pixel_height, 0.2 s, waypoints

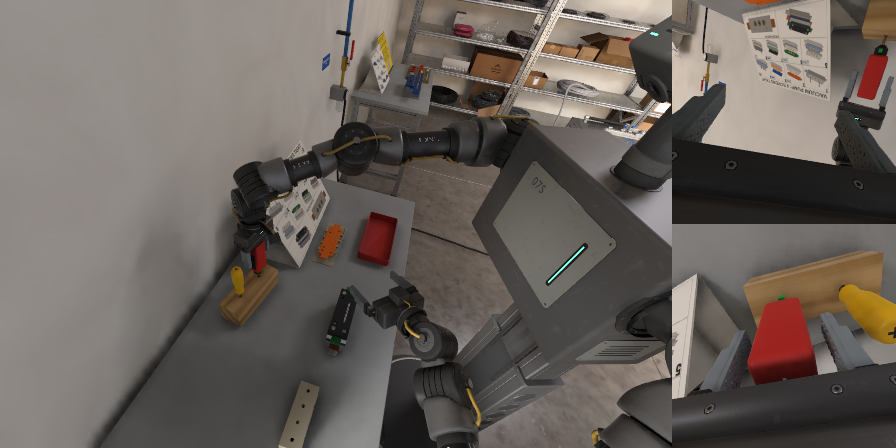R -155 689 571, 1 100 -1, -46 0 -89, 70. L 167 615 444, -42 31 85, -90 -1 -44, 110. Base. Camera 862, 8 68 72, 99 -11 0

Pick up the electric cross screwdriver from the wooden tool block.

R256256165500500500460 L374282247 B500500500
